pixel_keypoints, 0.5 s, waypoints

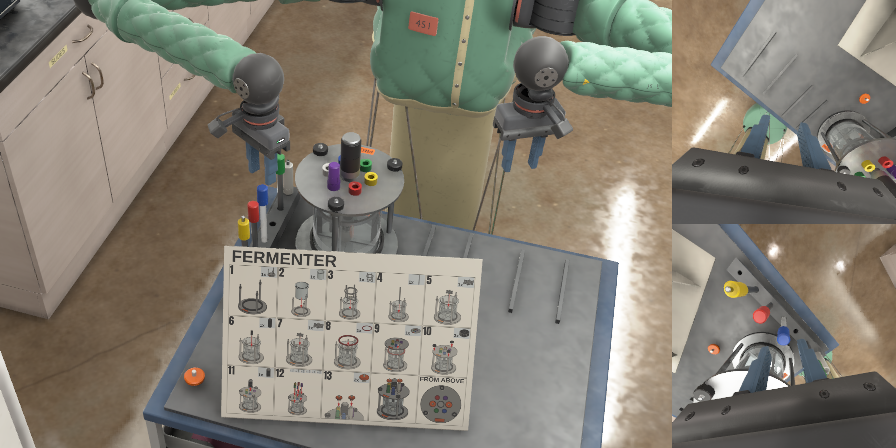R -139 -99 1695, -2 73 68, -69 -51 52, 38. L 331 -111 1619, -2 73 68, -97 13 -18, 40. Base. Camera 1304, 2 -73 -68

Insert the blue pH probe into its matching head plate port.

R423345501435433500415412500 L693325500666410500697404500 B500500500
